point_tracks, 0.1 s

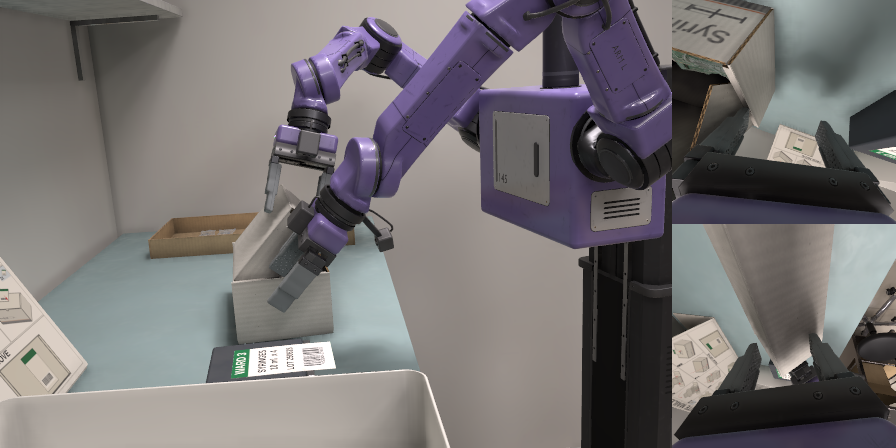R -64 -23 1053, -15 98 -16, 97 18 19, 68. L -78 82 959, -60 75 28, 7 39 -92, 94. Base. Camera 391, -7 -97 -22
0: (305.7, 134.0, 1.072)
1: (265.6, 202.8, 1.044)
2: (321.0, 213.2, 1.061)
10: (330.9, 217.0, 0.926)
11: (279.7, 301.1, 0.907)
12: (280.2, 263.1, 1.011)
base: (0.000, 0.000, 0.000)

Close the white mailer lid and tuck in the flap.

0: (309.8, 148.6, 1.078)
1: (263.0, 212.6, 1.048)
2: (316.6, 228.6, 1.066)
10: (330.1, 221.9, 0.930)
11: (280.2, 306.4, 0.908)
12: (281.2, 270.0, 1.014)
